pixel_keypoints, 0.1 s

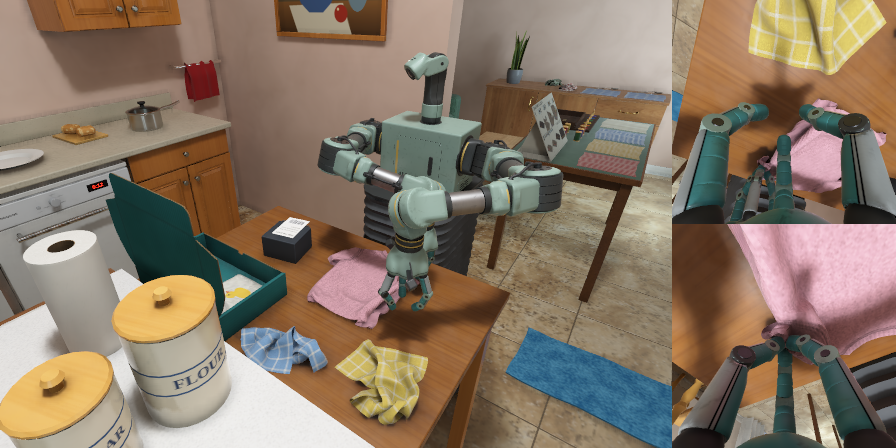R 222 134 1077, 1 87 50, 14 -50 86, 1, tips 0 -7 148, 8 6 149, -7 6 148. L 155 175 903, 1 87 50, -90 22 -37, 41, tips 0 29 147, 25 -14 146, -24 -14 146. Base. Camera 710, -1 -87 -50

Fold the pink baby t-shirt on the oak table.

R587520500582587481582565519t500534474i460476461m537478462 L586545489572616490590604490t500500500i500500500m500500500 B500500500
